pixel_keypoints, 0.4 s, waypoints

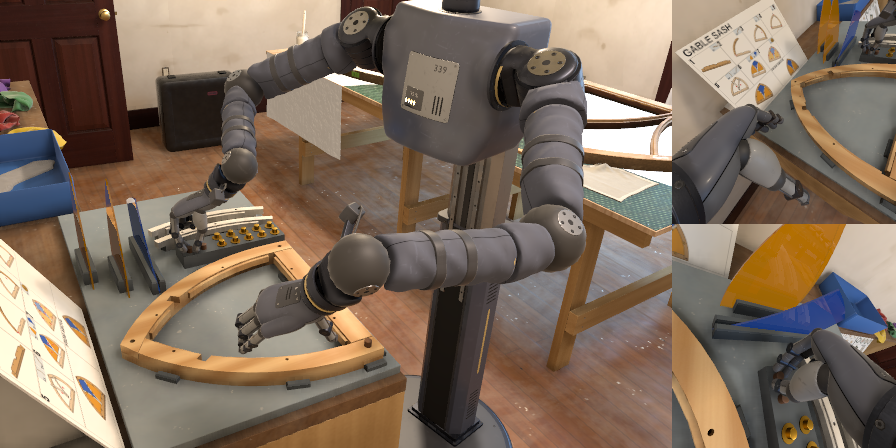R -317 47 1361, -9 88 47, -99 -13 6, 7, tips 15 34 126, 24 56 126, 6 56 126, -10 40 66, -21 39 60. L -65 155 903, 5 64 76, 99 6 -11, 96, tips 15 12 123, 21 -106 124, 4 -106 125, -13 -107 122, -28 -104 102. Base. Camera 761, 3 -88 -47

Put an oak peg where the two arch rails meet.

R352453499358529499349527499t502521493i498492497m499490494r500500497l500500497 L443589500493665500414656500 B500500500
